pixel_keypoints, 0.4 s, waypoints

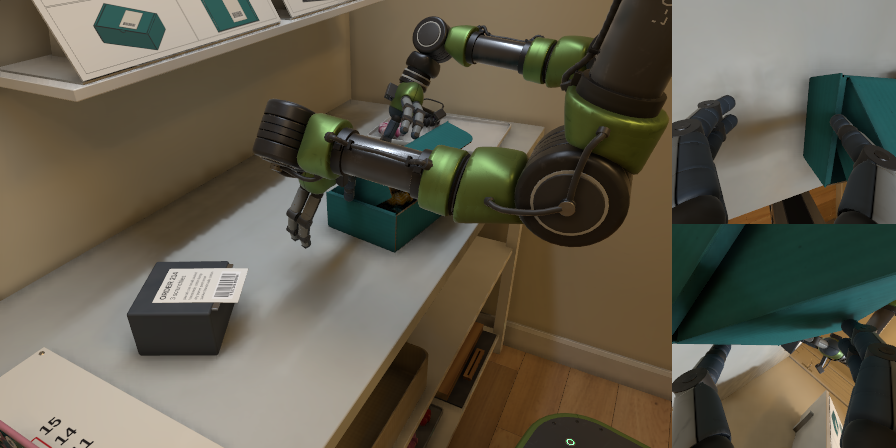R 110 -149 1012, -28 86 -42, 36 -32 -88, 122, tips 0 -70 145, 12 69 146, -12 69 147. L -18 -15 884, 0 63 78, 65 -59 48, 105, tips 0 62 145, 12 -60 147, -12 -60 147. Base. Camera 1289, -4 -86 -51

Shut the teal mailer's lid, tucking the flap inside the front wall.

R570314500540408503575359498t500500500i500501500m500500500 L487388487509443485462499486t500490503i500500500m500500500 B500500500
